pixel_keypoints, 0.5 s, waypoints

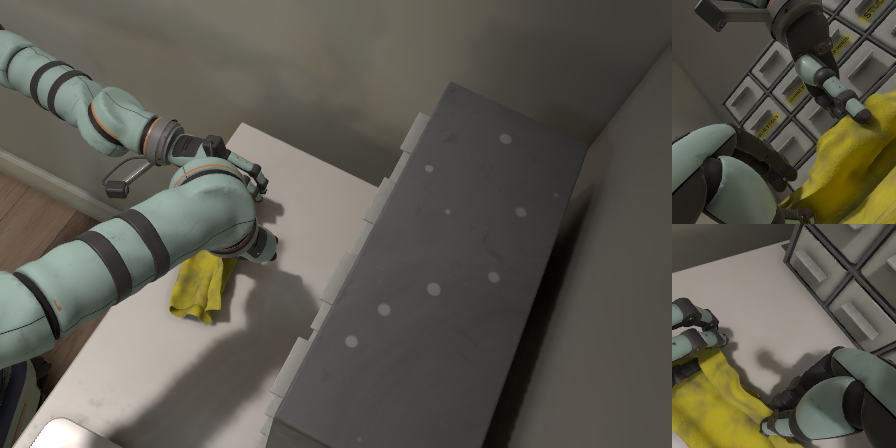R -131 29 913, -52 14 84, 82 36 44, 0, tips 13 34 106, 18 43 106, 6 41 107. L -116 -37 962, 67 60 44, -65 19 73, 26, tips 13 -20 104, 18 -59 106, 3 -59 105. Camera 874, 14 -48 -86

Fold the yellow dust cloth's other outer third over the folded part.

R411499484386528499401534495t502521492i499486494m498492496 L340355493395457492413451495t500500500i500500500m500500500
